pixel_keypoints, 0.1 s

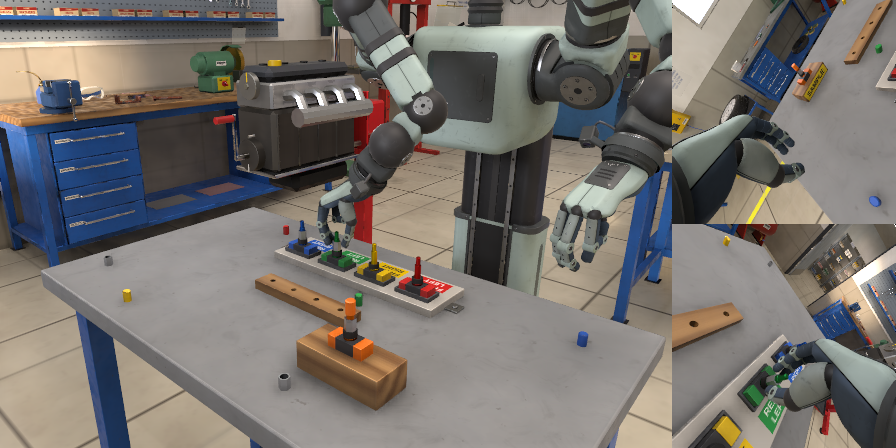R 2 27 956, 1 94 34, -80 -20 57, 18, tips 12 24 104, 20 55 106, 6 55 105, -8 34 55. L 289 39 654, 1 94 35, 84 -19 51, 22, tips 12 -22 105, 20 -56 105, 5 -56 105, -9 -34 55. Base. Camera 411, 0 -94 -34

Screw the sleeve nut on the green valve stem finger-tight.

R500422502509522509491520493t500500500i500499500m499500500r500500500 L755401501749542499729552502t500500500i500500500m500501500r500500500 B500500500
